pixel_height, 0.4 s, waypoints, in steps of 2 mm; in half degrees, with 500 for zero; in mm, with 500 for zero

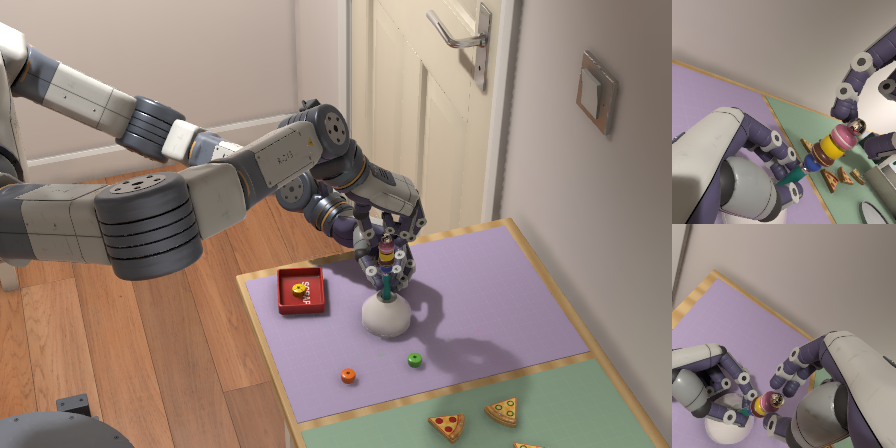R 61 1008 1199, -1 100 -1, 98 1 22, 22, tips 15 28 124, 24 65 126, 7 65 125, -10 41 62, -22 39 57. L 65 1098 1205, 10 21 -97, -99 1 -10, 6, tips 16 -35 125, 25 -55 126, 7 -57 125, -10 -43 56, -22 -42 51. Camera 1973, -1 63 77, 100 1 0

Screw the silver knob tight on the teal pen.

R385235483501422500499t500500500i500500500m500500500r500500503l500500503 L386280438500500500494t502482494i497512495m499506497r500500500l500500500
